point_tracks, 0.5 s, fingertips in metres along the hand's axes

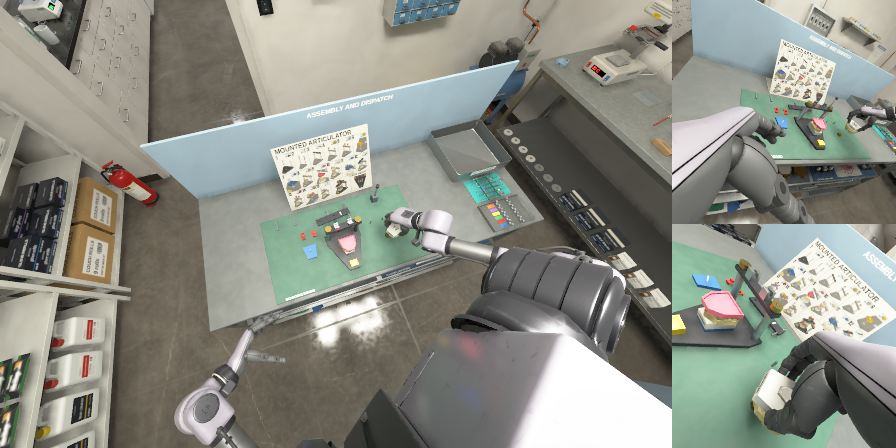R 238 19 914, 1 40 92, -73 -62 28, 43, tips 15 16 124, 23 73 125, 5 75 125, -12 43 56, -28 40 50. L -165 325 641, 82 8 57, 32 76 -57, 96, tips 15 12 123, 26 -105 124, 5 -106 125, -16 -106 122, -40 -102 103. Base. Head -48 66. Camera 962, 0 -41 -91
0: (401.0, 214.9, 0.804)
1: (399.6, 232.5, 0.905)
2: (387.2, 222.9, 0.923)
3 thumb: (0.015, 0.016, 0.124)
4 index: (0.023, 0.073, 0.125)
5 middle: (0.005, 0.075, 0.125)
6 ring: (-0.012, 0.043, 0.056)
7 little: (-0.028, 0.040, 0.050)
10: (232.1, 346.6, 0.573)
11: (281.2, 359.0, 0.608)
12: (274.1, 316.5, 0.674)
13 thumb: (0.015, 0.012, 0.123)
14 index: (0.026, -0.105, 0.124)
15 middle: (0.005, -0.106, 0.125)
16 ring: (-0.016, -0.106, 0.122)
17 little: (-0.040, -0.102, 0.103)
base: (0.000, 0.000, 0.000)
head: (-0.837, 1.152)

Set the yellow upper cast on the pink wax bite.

0: (370.7, 220.2, 0.767)
1: (372.5, 232.8, 0.877)
2: (360.2, 233.0, 0.877)
3 thumb: (0.017, 0.039, 0.120)
4 index: (0.022, 0.062, 0.123)
5 middle: (0.005, 0.063, 0.122)
7 little: (-0.027, 0.040, 0.051)
10: (232.1, 346.3, 0.573)
11: (281.1, 358.8, 0.608)
12: (274.0, 316.3, 0.674)
